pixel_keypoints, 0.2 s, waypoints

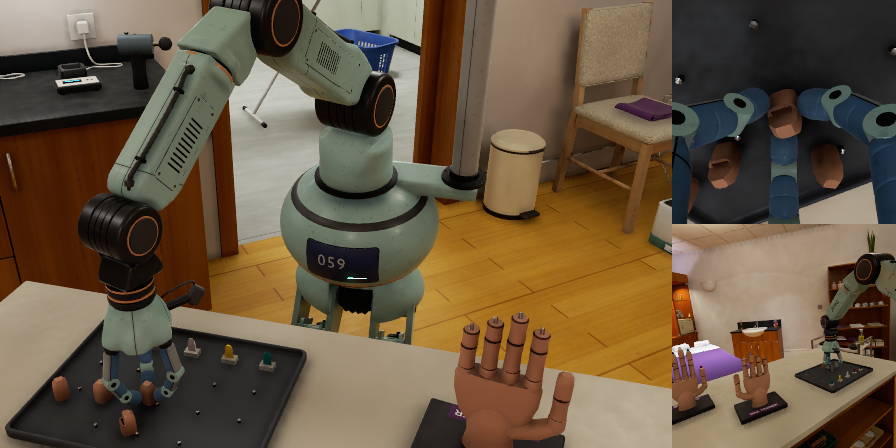R -259 225 947, 0 88 48, 21 47 -86, 20, tips 0 -19 146, 15 9 146, -15 9 147. Base. Camera 684, 1 -88 -48

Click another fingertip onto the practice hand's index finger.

R300637500312735493312752507t500499500i497498500m499500500 B500500500
